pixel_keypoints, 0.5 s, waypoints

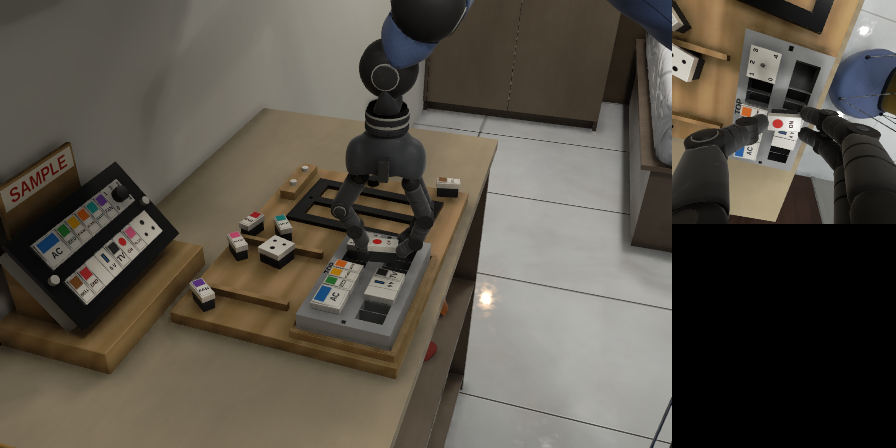R 70 21 1030, 1 84 54, 99 7 -12, 40, tips 0 -32 176, 15 30 178, -15 31 178. Base. Camera 697, -1 -84 -54

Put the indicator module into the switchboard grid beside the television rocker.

R560421505543522508571529502t500508498i500494498m500496499 B500501500
